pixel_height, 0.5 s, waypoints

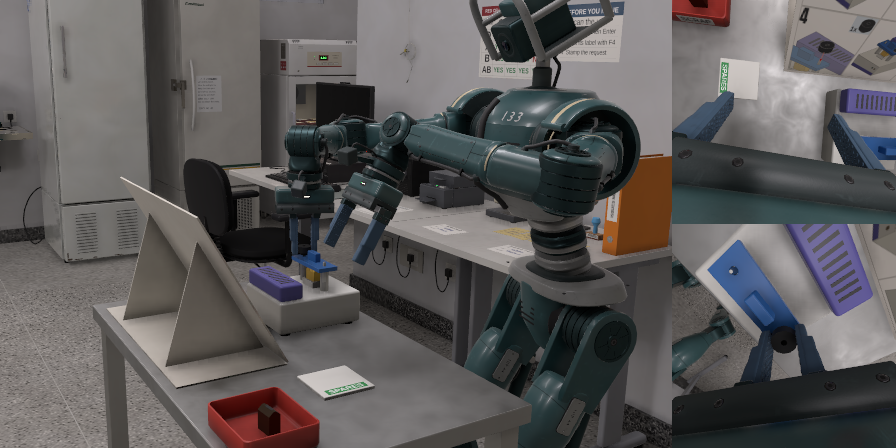R -58 372 1442, 0 100 0, -99 0 -15, 26. L 19 311 1212, -44 88 -18, -39 -1 92, 110. Base. Camera 503, 0 22 98, 100 -1 0

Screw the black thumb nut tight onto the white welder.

R303247131500519501515 L344246192 B500500500
